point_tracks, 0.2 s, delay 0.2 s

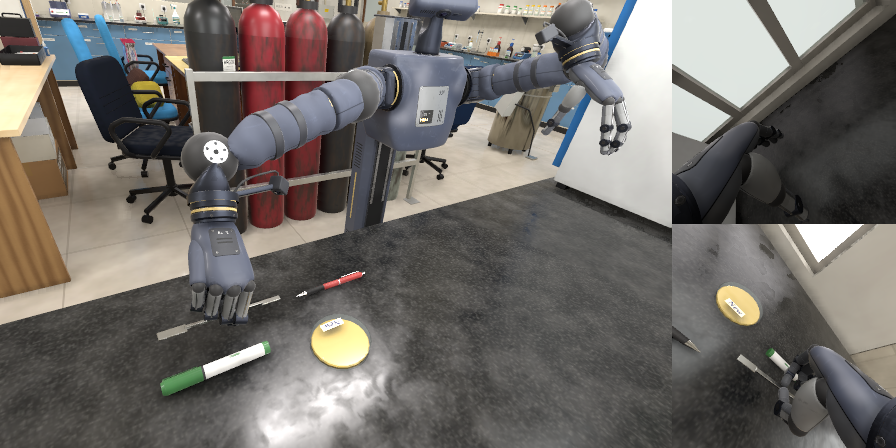R -156 132 476, -26 87 41, 53 49 -70, 0, tips 17 37 107, 19 53 108, 6 43 68, -9 41 61, -21 40 55. L 476 -170 667, -9 85 53, -52 -49 70, 96, tips 15 12 123, 21 -106 124, 4 -106 125, -13 -107 122, -28 -104 102. Camera 409, 9 -85 -53
0: (237.1, 245.0, 0.426)
1: (222.8, 312.0, 0.483)
2: (227.0, 321.6, 0.469)
3: (0.017, 0.037, 0.107)
4: (0.019, 0.053, 0.108)
5: (0.006, 0.043, 0.068)
6: (-0.009, 0.041, 0.061)
7: (-0.021, 0.040, 0.055)
10: (605.8, 71.9, 0.604)
11: (546.8, 128.7, 0.708)
12: (606.5, 147.0, 0.627)
13: (0.015, 0.012, 0.123)
14: (0.021, -0.106, 0.124)
15: (0.004, -0.106, 0.125)
16: (-0.013, -0.107, 0.122)
17: (-0.028, -0.104, 0.102)

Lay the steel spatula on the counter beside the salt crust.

0: (268.1, 233.5, 0.432)
1: (250.7, 304.1, 0.484)
2: (259.0, 312.2, 0.472)
3: (0.018, 0.039, 0.105)
4: (0.019, 0.050, 0.107)
6: (-0.010, 0.041, 0.061)
10: (605.7, 71.9, 0.604)
11: (546.8, 128.7, 0.708)
12: (606.5, 147.0, 0.627)
